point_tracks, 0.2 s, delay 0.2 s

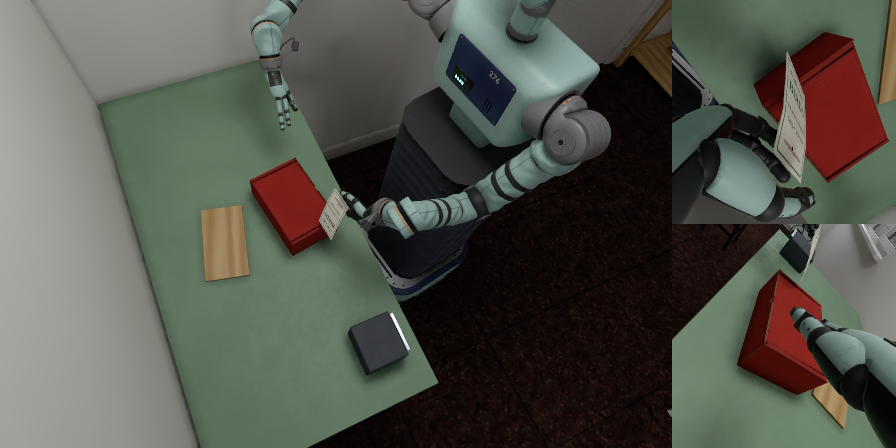R -159 -338 1314, -6 43 90, 22 88 -41, 25, tips 47 87 62, 22 120 81, 3 129 86. L 19 -65 1144, -73 -60 33, 0 -48 -88, 25, tips 13 -23 105, 18 -70 105, 3 -51 106. Base. Camera 1225, 7 -42 -91
0: (277.5, 75.3, 1.206)
1: (278.3, 99.5, 1.323)
2: (281.0, 111.6, 1.304)
3: (0.047, 0.087, 0.062)
4: (0.022, 0.120, 0.081)
5: (0.003, 0.129, 0.086)
10: (379.1, 225.9, 1.104)
11: (342.8, 192.2, 1.124)
12: (342.6, 201.6, 1.163)
13: (0.013, -0.023, 0.105)
14: (0.018, -0.070, 0.105)
15: (0.003, -0.051, 0.106)
base: (0.000, 0.000, 0.000)

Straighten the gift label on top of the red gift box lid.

0: (277.3, 75.0, 1.206)
1: (278.2, 99.3, 1.323)
2: (280.8, 111.3, 1.305)
4: (0.022, 0.120, 0.082)
5: (0.004, 0.128, 0.086)
10: (379.0, 225.3, 1.104)
11: (342.6, 192.9, 1.130)
12: (342.5, 199.9, 1.159)
13: (0.012, -0.031, 0.105)
15: (0.003, -0.042, 0.106)
